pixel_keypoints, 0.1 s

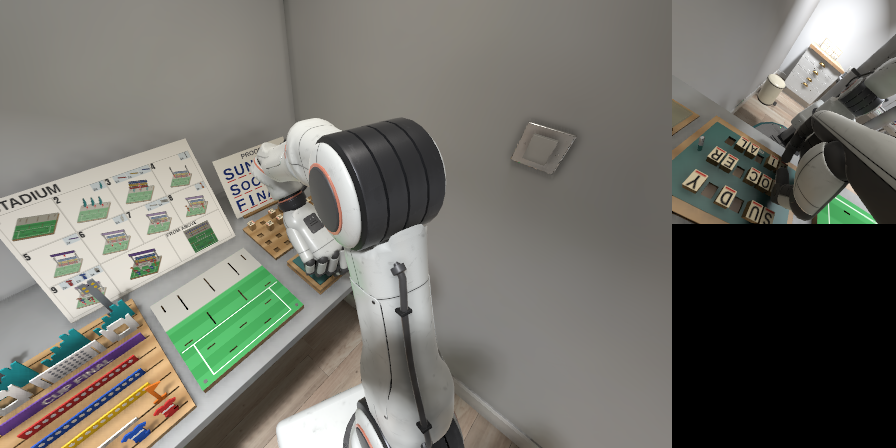R -26 114 751, 0 71 70, 70 50 -51, 2, tips 25 49 155, 26 83 157, 9 64 90, -14 60 80, -31 60 73. Camera 637, 0 -72 -70

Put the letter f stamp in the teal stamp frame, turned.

R488517500487562498491566503t500499500i500501500m500500501r500500500l501500500
